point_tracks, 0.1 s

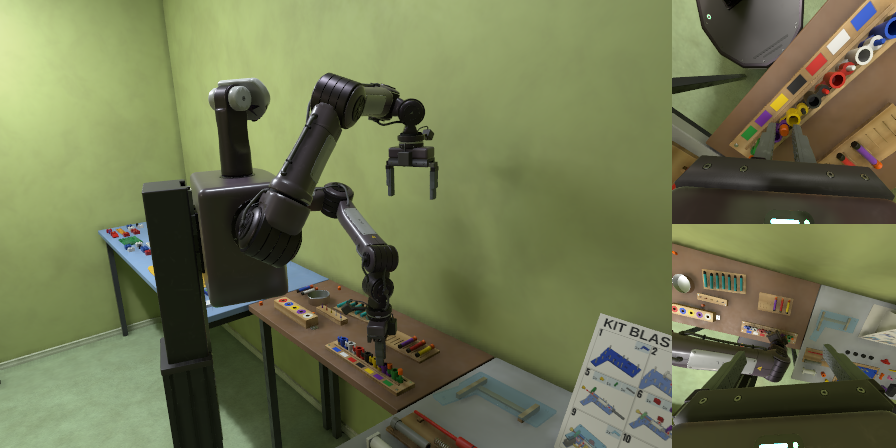R 200 -82 1259, 5 96 26, 82 11 -57, 110. L 123 364 1299, 6 96 26, 26 -26 93, 23. Base. Camera 741, -5 -97 -26
0: (410.2, 146.2, 1.228)
1: (388.9, 190.2, 1.296)
2: (433.6, 193.8, 1.222)
10: (378.2, 316.2, 1.268)
11: (381.3, 352.5, 1.318)
12: (378.6, 360.7, 1.279)
base: (0.000, 0.000, 0.000)

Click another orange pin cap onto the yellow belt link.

0: (410.2, 146.3, 1.228)
1: (389.0, 190.3, 1.296)
2: (433.7, 193.9, 1.222)
10: (378.4, 316.0, 1.267)
11: (381.6, 352.0, 1.319)
12: (378.7, 360.8, 1.277)
